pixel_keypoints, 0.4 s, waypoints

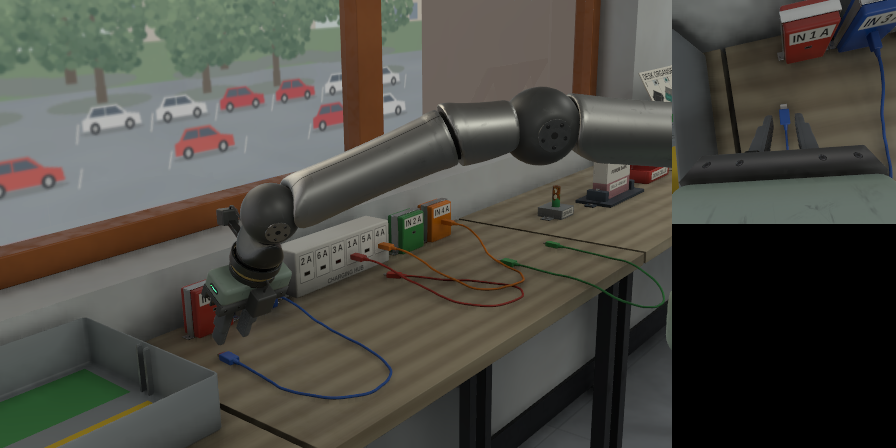R -149 152 1153, -30 74 60, 76 -20 62, 31. Base. Camera 1255, -4 -96 -27

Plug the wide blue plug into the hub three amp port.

R413604515380698514408682514 B500500500
